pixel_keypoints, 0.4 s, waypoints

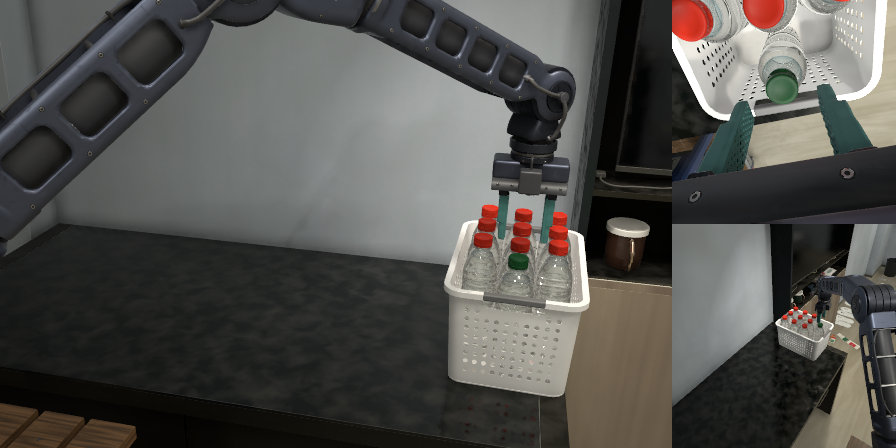R 296 13 1138, -1 93 36, 97 10 -22, 54. Camera 697, 1 -93 -37

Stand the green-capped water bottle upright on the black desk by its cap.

R688435510657538510705545510
